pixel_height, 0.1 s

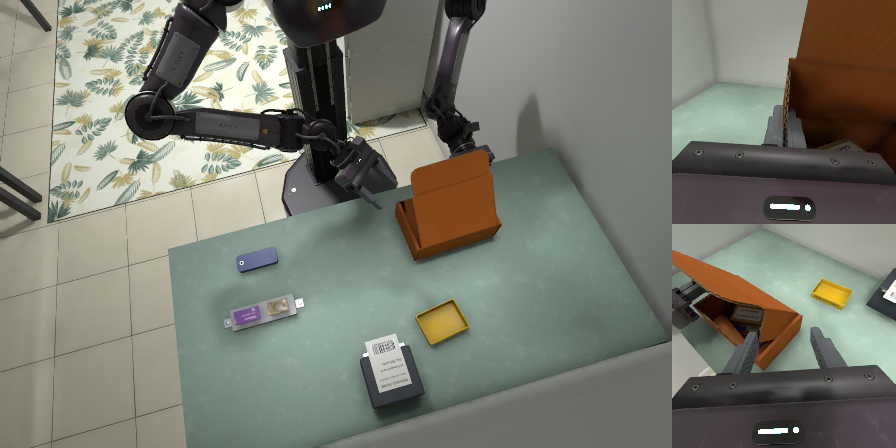R 68 878 500, 70 55 -45, -51 -6 -86, 64. L 336 953 542, 31 1 -95, -95 -1 -31, 2. Base. Camera 1070, -5 90 43, 100 6 0

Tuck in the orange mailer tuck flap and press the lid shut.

R387195215499483507500 L486189116500500500498 B500500500
